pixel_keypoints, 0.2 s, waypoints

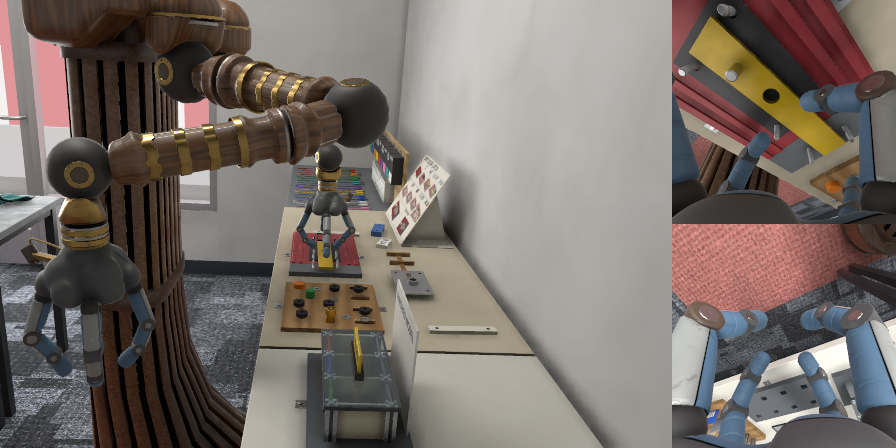R -349 198 821, -5 96 29, 93 -6 37, 60, tips 0 -40 179, 40 0 179, 0 40 179, -40 0 179. L -36 68 1804, -5 97 25, 100 4 7, 56, tips 0 38 168, 146 0 158, 0 -38 168, -146 0 157. Base. Camera 644, 5 -96 -29

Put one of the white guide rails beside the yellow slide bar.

R254587500232707501287696499t500500500i500500501m500500501r500500501 L490473500503528500474526500t500510510i500500500m500490510r501500500 B500500500
